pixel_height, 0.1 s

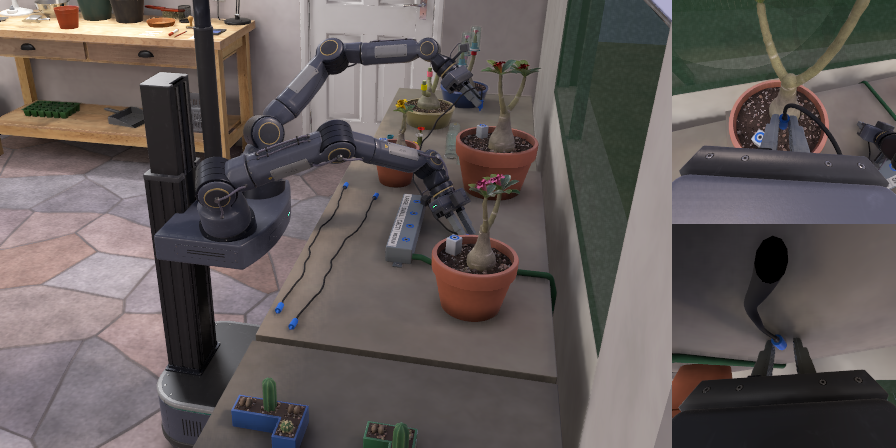R 367 917 1718, 48 71 -52, 74 1 68, 26. L 439 651 2082, 67 61 -43, -54 0 -84, 13. Base. Camera 933, 0 46 89, 100 0 0

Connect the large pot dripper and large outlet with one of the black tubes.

R464232012 L477100282500500500487 B500500500
